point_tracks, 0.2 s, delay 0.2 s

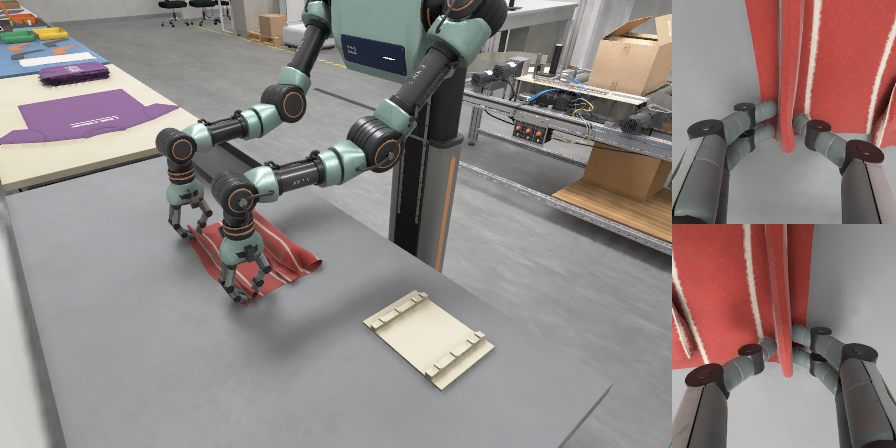R -371 18 1100, 0 85 53, -79 32 -52, 10, tips 0 -15 145, 12 12 146, -12 13 146. L -188 142 902, 0 85 53, 79 -32 52, 14, tips 0 16 145, 12 -14 146, -12 -16 146. Base. Camera 620, -1 -84 -54
0: (183.7, 188.6, 1.037)
1: (197.9, 227.9, 1.108)
2: (186.6, 231.8, 1.093)
3: (0.000, -0.015, 0.145)
4: (0.012, 0.012, 0.146)
5: (-0.012, 0.013, 0.146)
10: (240.3, 243.2, 0.839)
11: (253.9, 286.6, 0.911)
12: (239.5, 293.0, 0.893)
13: (0.000, 0.016, 0.145)
14: (0.012, -0.014, 0.146)
15: (-0.012, -0.016, 0.146)
base: (0.000, 0.000, 0.000)

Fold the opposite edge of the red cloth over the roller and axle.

0: (186.4, 189.2, 1.042)
1: (198.7, 228.8, 1.111)
2: (191.3, 231.3, 1.101)
3: (0.000, -0.009, 0.145)
4: (0.012, 0.005, 0.147)
5: (-0.012, 0.005, 0.147)
10: (243.2, 243.8, 0.844)
11: (254.2, 287.9, 0.913)
12: (245.3, 292.0, 0.902)
13: (0.000, 0.011, 0.145)
14: (0.012, -0.008, 0.146)
15: (-0.012, -0.008, 0.146)
